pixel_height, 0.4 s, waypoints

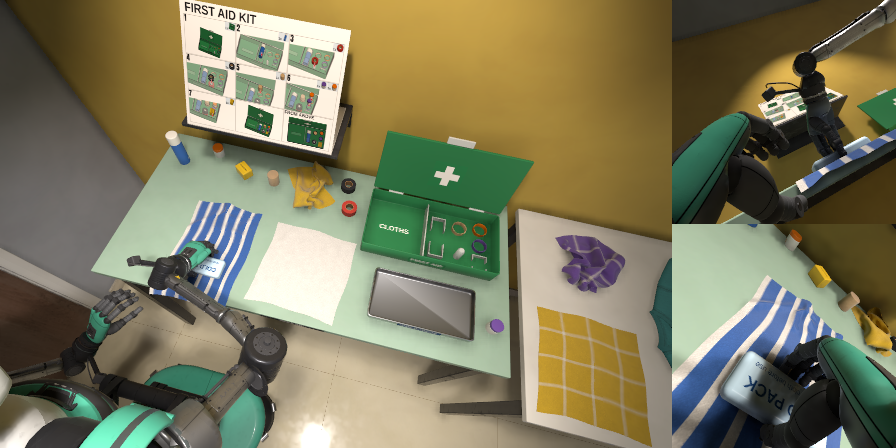R -378 997 404, 0 100 3, 23 -3 97, 59, tips 14 6 124, 21 80 125, 4 80 126, -13 80 122, -28 89 109. L -539 1007 269, 64 25 72, -17 97 -19, 57, tips 15 -11 125, 21 -82 126, 4 -83 125, -13 -83 122, -28 -86 109. Base. Camera 1019, 5 87 48, 100 -5 0

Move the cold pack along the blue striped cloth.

R198261022499500500515t501496500i500510500m500509500r500511500l500507498 L134304012500500500501t500501500i500500500r500500500
